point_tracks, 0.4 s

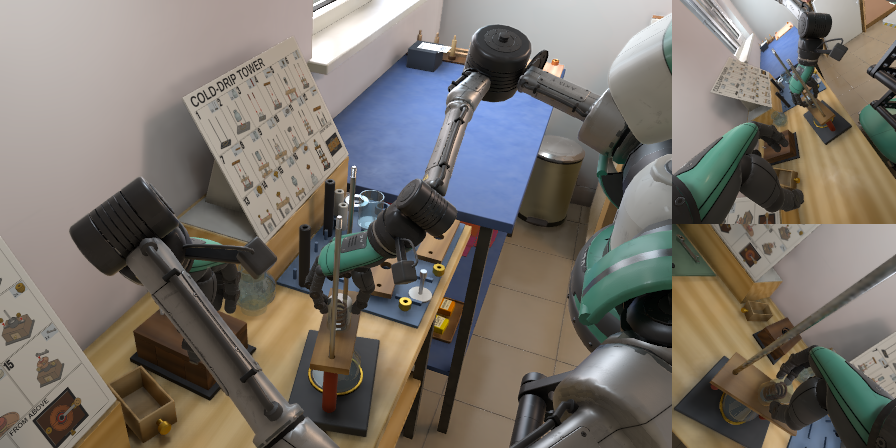R 6 122 923, -4 76 65, -99 -13 10, 31, tips 15 23 124, 23 69 126, 6 69 125, -10 43 56, -22 42 51. L -138 111 665, -4 83 55, -19 53 -82, 66, tips 15 -6 124, 24 -86 125, 6 -87 126, -10 -40 66, -21 -39 60. Base. Camera 1565, 4 -83 -55
0: (342.5, 245.2, 0.845)
1: (355.3, 305.9, 0.920)
2: (322.1, 300.9, 0.925)
3: (0.015, 0.023, 0.124)
4: (0.023, 0.069, 0.126)
5: (0.006, 0.069, 0.125)
6: (-0.010, 0.043, 0.056)
7: (-0.022, 0.042, 0.051)
10: (200.6, 233.6, 0.599)
11: (194.0, 351.4, 0.630)
12: (222.6, 299.1, 0.700)
13: (0.015, -0.006, 0.124)
14: (0.024, -0.086, 0.125)
15: (0.006, -0.087, 0.126)
16: (-0.010, -0.040, 0.066)
17: (-0.021, -0.039, 0.060)
base: (0.000, 0.000, 0.000)

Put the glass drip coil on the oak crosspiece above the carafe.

0: (342.5, 244.6, 0.845)
1: (354.6, 305.3, 0.920)
2: (322.6, 300.5, 0.925)
3: (0.015, 0.022, 0.124)
4: (0.024, 0.069, 0.126)
6: (-0.011, 0.044, 0.055)
10: (200.7, 233.6, 0.599)
11: (194.1, 351.4, 0.630)
12: (222.7, 299.1, 0.700)
14: (0.024, -0.087, 0.125)
